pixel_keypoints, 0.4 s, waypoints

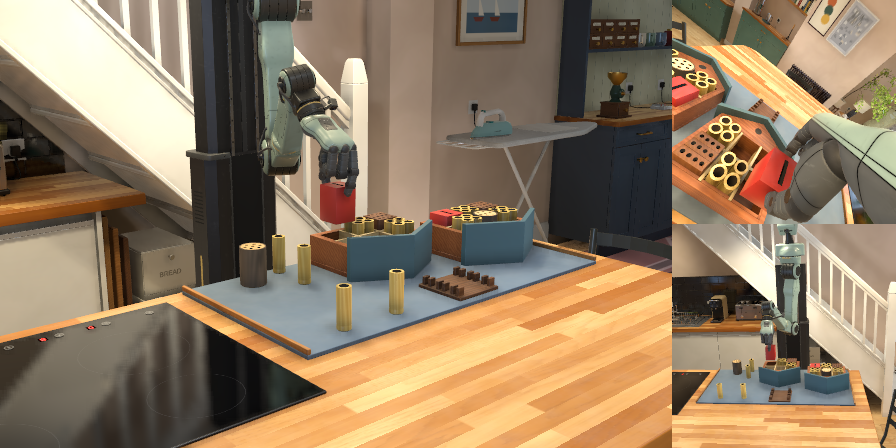R 3 -86 1812, 0 97 25, 63 19 -75, 34, tips 20 19 148, 20 92 150, 8 53 78, -13 51 69. Base. Camera 1494, 0 -97 -25

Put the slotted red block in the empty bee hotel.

R499392505495467502505472508t500507499i501493499m500500500r500500500 B500500500
